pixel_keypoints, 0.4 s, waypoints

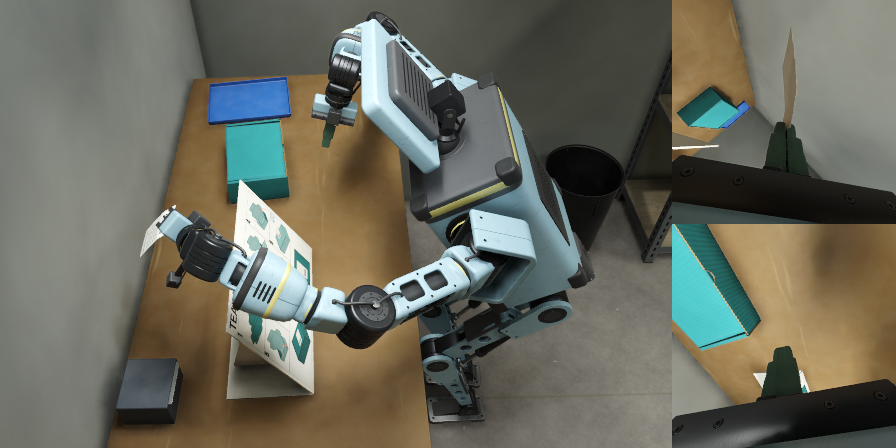R -26 -218 1752, -23 77 60, 97 20 12, 0. L -331 -11 1349, -49 -34 80, -61 -53 -59, 0. Base. Camera 1323, -4 -68 -74

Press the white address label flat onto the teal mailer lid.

R500317500485374500494377501 L356522500 B504430501
